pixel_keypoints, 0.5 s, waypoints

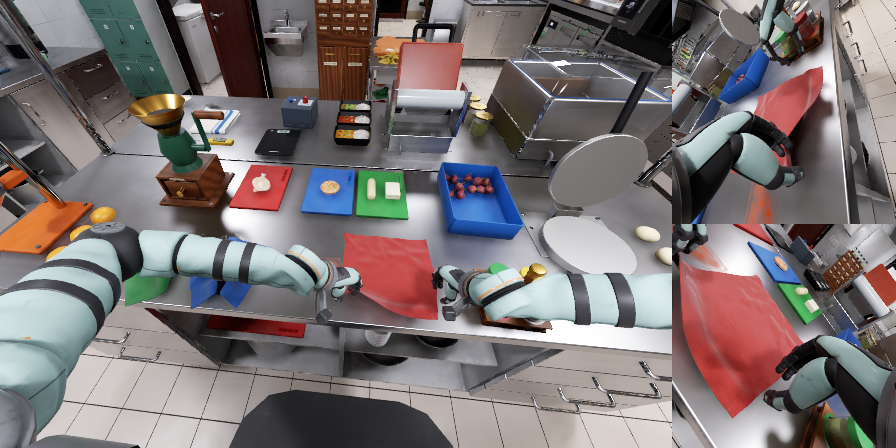R 248 163 612, 1 67 74, -13 -73 67, 24, tips 13 21 104, 17 58 105, 4 58 105. L 25 168 616, 1 67 74, -83 42 -37, 24, tips 13 -21 104, 18 -58 105, 3 -58 105. Base. Head 6 46. Camera 1488, 0 -67 -74

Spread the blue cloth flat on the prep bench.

R636532341620601357609568373t500500500i500501500 L485536397482593411494577414t500500500i500500500m500500500 B500500500 E501500
